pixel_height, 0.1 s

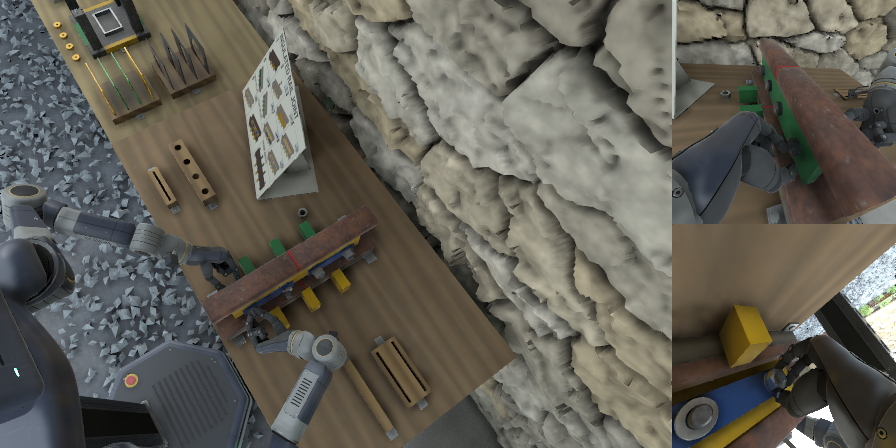R -130 1197 258, -63 7 77, -56 64 -52, 13, tips 13 32 123, 25 68 126, 4 54 122, -10 41 56, -22 42 51. L -205 1197 341, 40 71 -58, -83 1 -56, 10, tips 15 -30 124, 15 -65 125, 6 -43 74, -10 -40 66, -21 -39 60. Base. Camera 1286, 6 91 40, 100 -7 0

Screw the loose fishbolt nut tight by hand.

R256315085499500499503t499499499i501502500m500504501r500500500l501499501 L229283089500500500499t500500501i500501500m500500500r500500500l500501499 B500500500
